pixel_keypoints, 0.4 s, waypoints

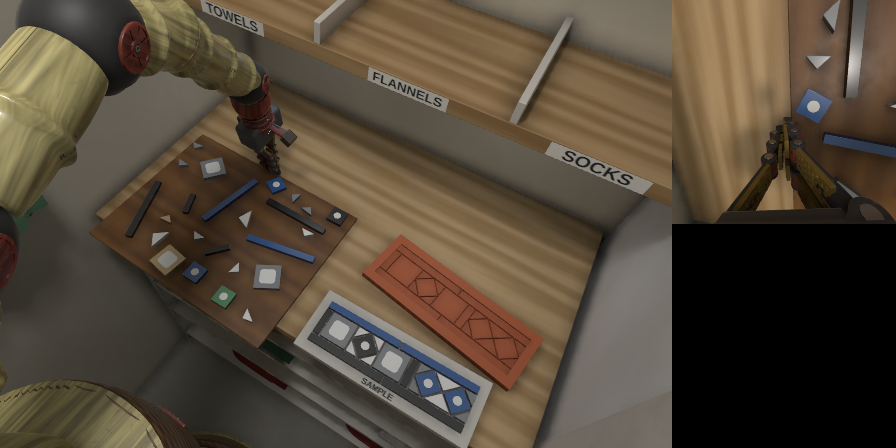R -150 -139 1085, 5 43 90, -54 77 -34, 0. Base. Camera 845, 3 -56 -83

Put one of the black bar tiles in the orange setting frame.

R424364492438407492431420489
